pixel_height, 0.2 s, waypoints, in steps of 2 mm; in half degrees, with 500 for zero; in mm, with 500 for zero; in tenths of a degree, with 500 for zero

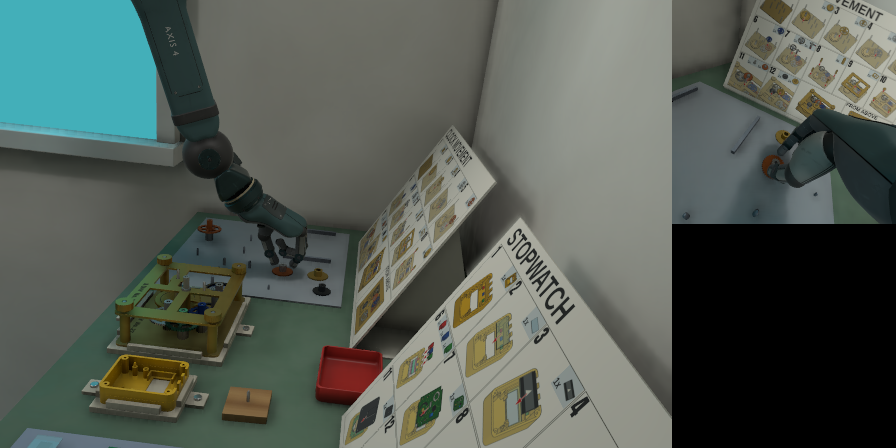R -50 401 923, 4 94 33, 99 0 -14, 8, tips 15 30 125, 16 63 126, 6 43 73. Base. Camera 1230, 3 33 94, 100 -10 0

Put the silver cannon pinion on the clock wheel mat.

R283243430499499500499t500500500i500499500m500500502 B500500500
